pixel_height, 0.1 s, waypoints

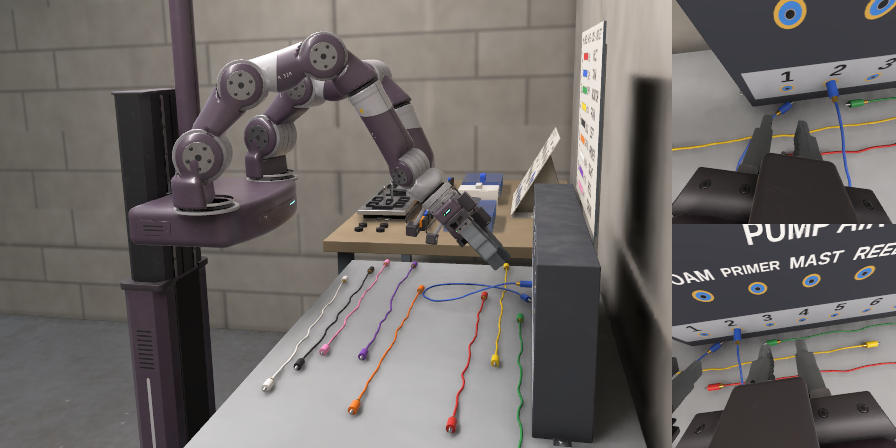R 286 356 1353, 66 71 -25, -26 -9 -96, 29. L 344 421 1510, 63 73 -27, -51 13 -85, 29. Base. Camera 510, -1 21 98, 100 3 0

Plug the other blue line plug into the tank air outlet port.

R488249154500500500500 L501260082492513498500 B500500500
